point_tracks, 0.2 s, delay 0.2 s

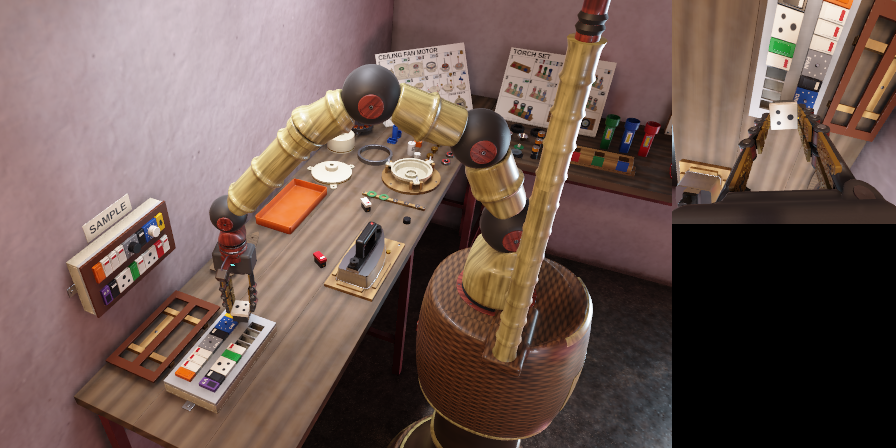R -236 196 1400, 0 79 61, -99 -9 11, 43. Base. Camera 1122, 0 -80 -61
0: (235.1, 265.9, 1.326)
1: (252.6, 303.0, 1.396)
2: (228.0, 300.4, 1.403)
base: (0.000, 0.000, 0.000)

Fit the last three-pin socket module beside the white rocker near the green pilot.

0: (236.4, 284.1, 1.292)
1: (250.9, 323.5, 1.356)
2: (232.3, 316.7, 1.374)
